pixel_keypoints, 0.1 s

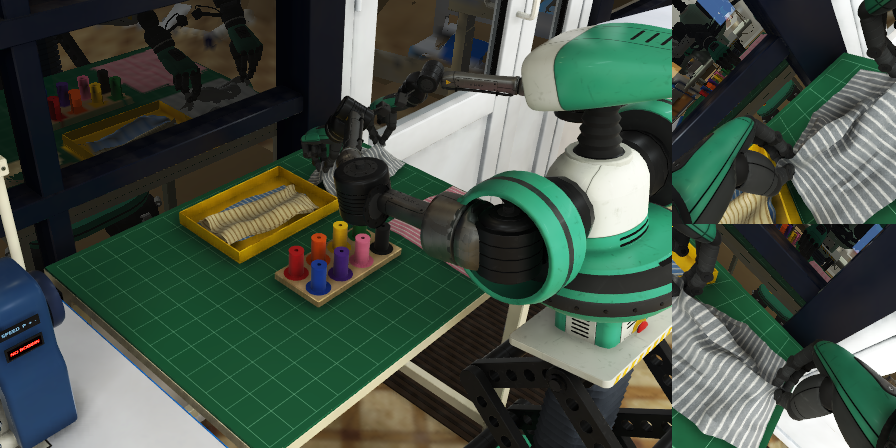R 108 -209 1898, -6 81 59, -84 -36 41, 0, tips 14 41 123, 23 53 125, 6 53 124, -10 43 56, -22 42 51. L -28 -133 1785, -7 79 60, 62 51 -60, 0, tips 16 -42 123, 25 -53 125, 7 -53 124, -10 -43 56, -22 -42 51. Base. Camera 1764, 4 -82 -57

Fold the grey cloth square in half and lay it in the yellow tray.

R547307500t503517493i499492497m500492496r500500500l500500500 L489350504489420503483414503t502484493i497509496m499507497r500500500l500500500 B500500500
